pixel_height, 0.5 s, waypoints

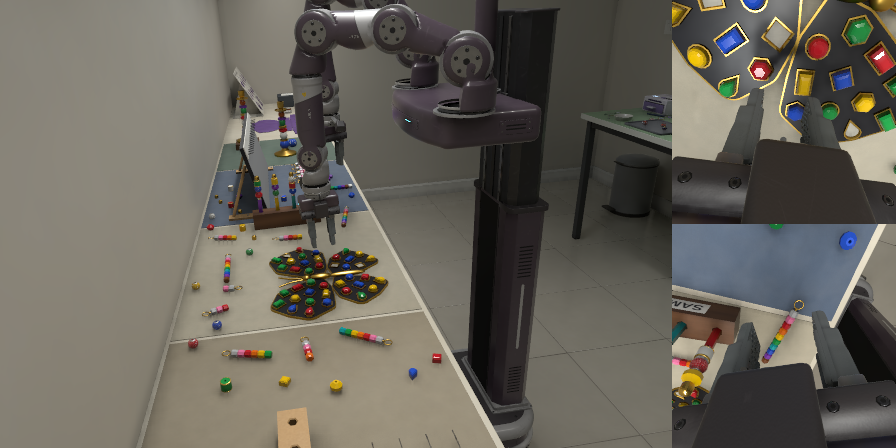R -41 449 1525, 1 100 0, 84 0 55, 50. L -66 544 1164, 4 100 -1, -98 4 -21, 37. Base. Camera 599, -2 40 92, 100 6 0

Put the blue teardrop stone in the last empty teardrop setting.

R331162150500500500500 L332258072508559493500 B500500500
